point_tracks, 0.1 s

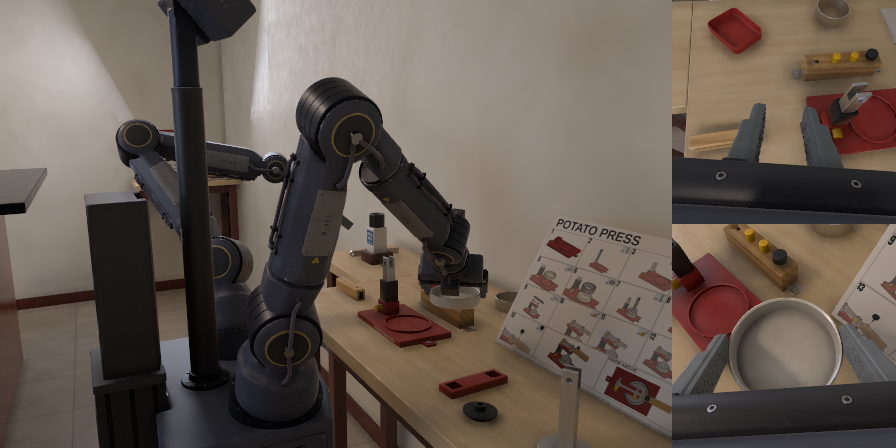R 235 130 1145, 24 48 85, 96 3 -29, 96. L 23 -4 1447, 76 59 28, 21 18 -96, 31. Base. Camera 500, -2 -98 -20
0: (449.7, 263.1, 1.044)
1: (424.4, 286.9, 1.162)
2: (484.4, 290.5, 1.129)
10: (307.2, 192.4, 1.414)
11: (346.7, 223.4, 1.422)
12: (342.1, 219.6, 1.471)
base: (0.000, 0.000, 0.000)

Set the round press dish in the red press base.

0: (436.9, 266.4, 1.091)
1: (410.8, 289.5, 1.204)
2: (463.3, 291.2, 1.185)
